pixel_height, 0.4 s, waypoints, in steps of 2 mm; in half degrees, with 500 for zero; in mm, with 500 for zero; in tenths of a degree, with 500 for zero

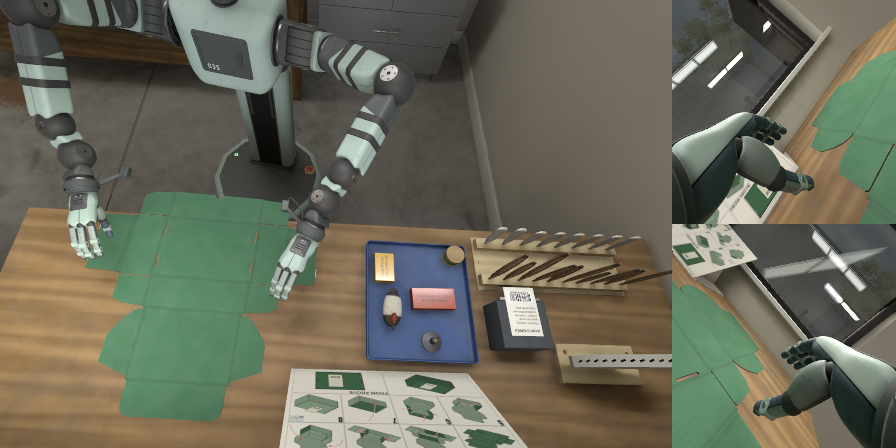R -475 761 279, 14 83 -54, 18 -56 -81, 68, tips 12 1 104, 18 81 106, 3 82 105, -10 82 102. L -62 754 196, -22 85 -48, 35 53 77, 67, tips 12 -2 105, 18 -81 106, 3 -82 105, -10 -83 102. Base. Camera 1687, 7 91 41, 100 -7 0

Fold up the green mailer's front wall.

R131205460488475494472t500513500i500483500m500482500r500482500 L282271467496537500484t500492500i500509500m500509500r500511500 B500500500
